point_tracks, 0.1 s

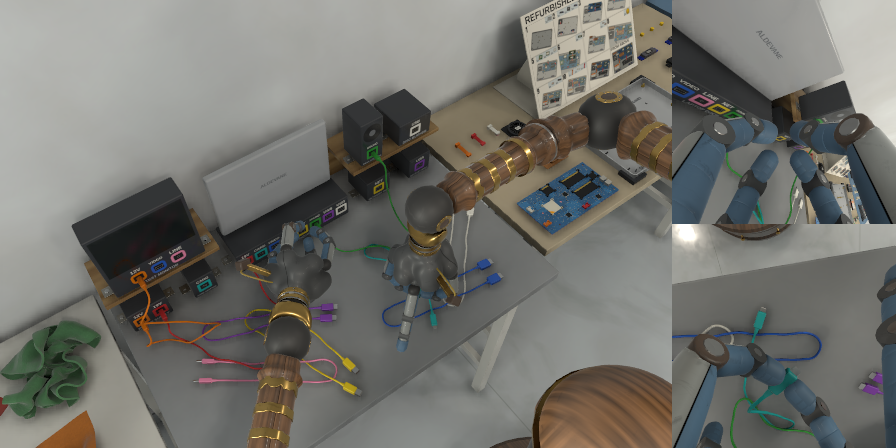R 172 146 1209, 5 60 80, -94 -24 25, 7, tips 0 -13 162, 123 0 175, 0 14 161, -116 0 177. L -68 26 1222, 6 -62 78, -35 -75 -56, 24, tips 0 22 179, 22 0 179, 0 -22 179, -22 0 179. Base. Camera 1184, -5 -60 -80
0: (421.5, 261.1, 1.114)
1: (424.0, 294.7, 1.206)
2: (411.3, 291.2, 1.213)
3: (0.000, -0.013, 0.162)
4: (0.123, 0.000, 0.175)
5: (0.000, 0.014, 0.161)
6: (-0.116, 0.000, 0.177)
10: (296.6, 274.4, 1.128)
11: (298.7, 227.3, 1.210)
12: (306.8, 242.7, 1.235)
13: (0.000, 0.022, 0.179)
14: (0.022, 0.000, 0.179)
15: (0.000, -0.022, 0.179)
16: (-0.022, 0.000, 0.179)
base: (0.000, 0.000, 0.000)

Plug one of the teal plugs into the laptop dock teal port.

0: (420.7, 252.7, 1.116)
1: (421.9, 287.5, 1.207)
2: (413.4, 283.4, 1.214)
3: (0.000, -0.003, 0.155)
4: (0.130, 0.000, 0.170)
5: (0.000, -0.002, 0.150)
10: (296.6, 274.3, 1.128)
11: (298.7, 227.2, 1.210)
12: (306.8, 242.8, 1.235)
16: (-0.023, 0.000, 0.179)
